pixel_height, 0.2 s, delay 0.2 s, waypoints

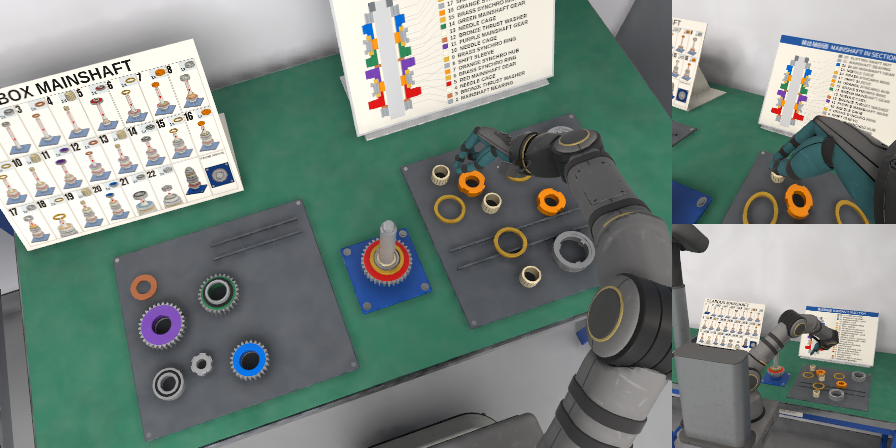R 166 858 498, -56 82 -13, -22 1 98, 0, tips 13 33 105, 14 44 106, 5 37 62. Base. Camera 983, -5 91 42, 100 5 0

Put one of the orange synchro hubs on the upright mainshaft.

R475167103500524500532t500473500i499529500m500500500
